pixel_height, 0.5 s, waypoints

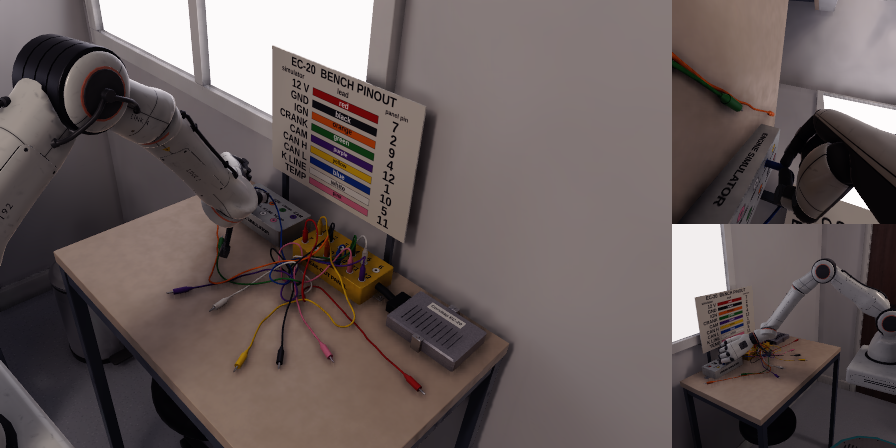R -148 702 1128, 50 48 72, -82 -1 58, 0, tips 21 55 154, 26 77 156, 9 65 89, -14 61 79, -31 59 72. Base. Camera 778, 4 57 82, 100 -6 0

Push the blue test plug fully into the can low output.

R254196068497500500501t507525485i505475484m500500500r500500500l501500500 B500500500
